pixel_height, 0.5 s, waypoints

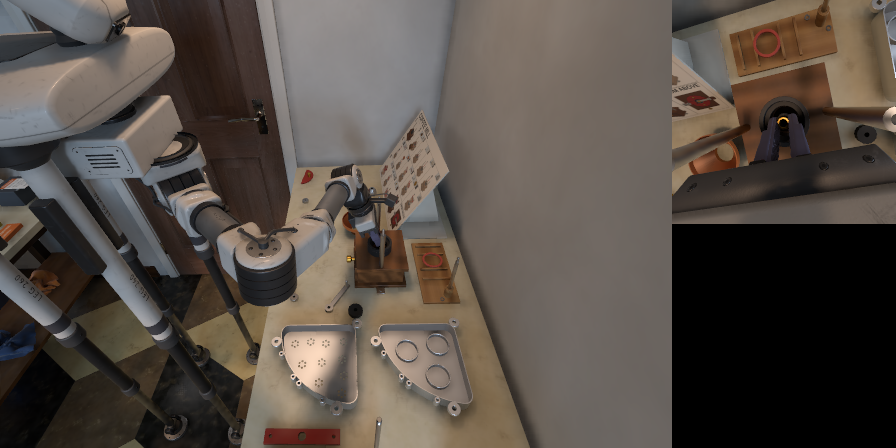R 87 661 663, 38 93 -1, -2 0 -100, 14. Base. Camera 786, -3 67 74, 100 5 0

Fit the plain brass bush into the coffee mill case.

R377238122500500502486 B500500500
